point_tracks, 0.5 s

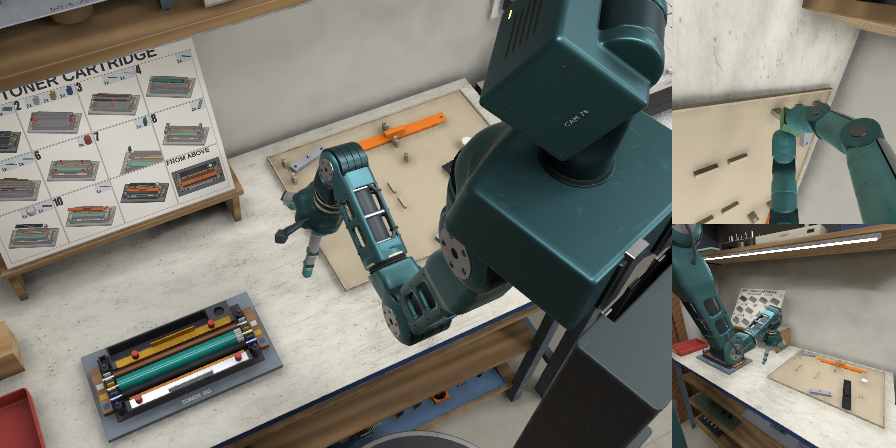R -70 -30 1448, -37 -2 93, -6 -100 -4, 81, tips 0 -122 127, 10 6 153, -11 6 153. Base. Camera 1252, 3 -60 -80
0: (320.9, 207.2, 1.337)
1: (300.2, 233.5, 1.450)
2: (297.2, 181.0, 1.446)
3: (0.000, -0.122, 0.127)
4: (0.010, 0.006, 0.153)
5: (-0.011, 0.006, 0.153)
base: (0.000, 0.000, 0.000)

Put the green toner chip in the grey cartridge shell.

0: (304.1, 218.0, 1.326)
1: (291.1, 239.8, 1.445)
2: (261.9, 199.3, 1.418)
4: (0.007, 0.004, 0.151)
5: (-0.008, 0.004, 0.151)
